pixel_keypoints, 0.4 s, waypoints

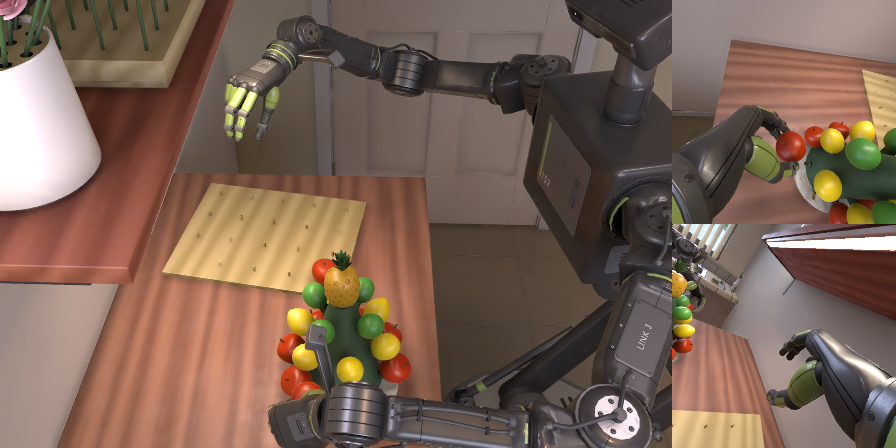R -158 -162 1275, -29 94 18, -43 4 -90, 58, tips 15 10 124, 23 83 126, 6 83 126, -10 41 66, -22 39 59. L -40 264 1044, 18 7 98, 91 -39 -14, 39, tips 15 -18 124, 24 -74 125, 6 -71 125, -10 -42 56, -22 -42 51. Base. Camera 1015, -2 -75 -66

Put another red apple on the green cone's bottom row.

R429266500424366502398361498t500500500i500500500m500501500r500500499l500500500 L467800528499768526472783524t502482497i499511498m500507498r500500500l500500500 B500500500
